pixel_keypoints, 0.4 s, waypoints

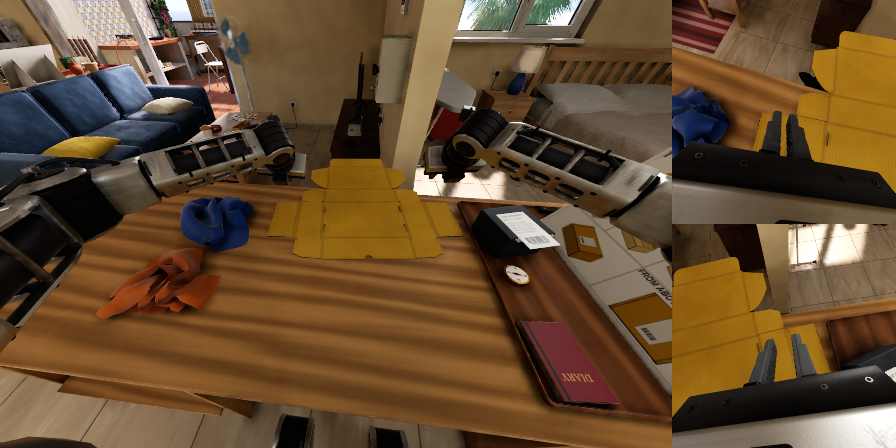R 263 -128 575, 14 9 99, 99 -3 -13, 22. L -136 -130 618, -11 9 99, 99 7 10, 9. Base. Head 6 44. Camera 1260, 0 -72 -69

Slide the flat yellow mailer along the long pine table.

R611421702592440661599439668 L447432666455448635449447637 B500500500 E500499
